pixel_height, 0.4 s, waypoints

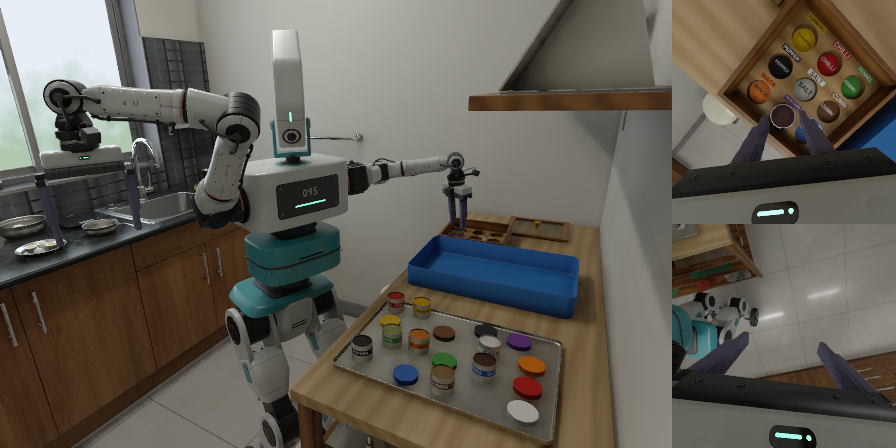R -486 255 757, 0 100 0, -79 0 -61, 128. L 483 532 1540, 12 99 5, 35 0 -94, 56. Base. Camera 614, -1 32 95, 100 3 0

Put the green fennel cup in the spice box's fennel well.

R099230359 L457220114500507500506 B500500500
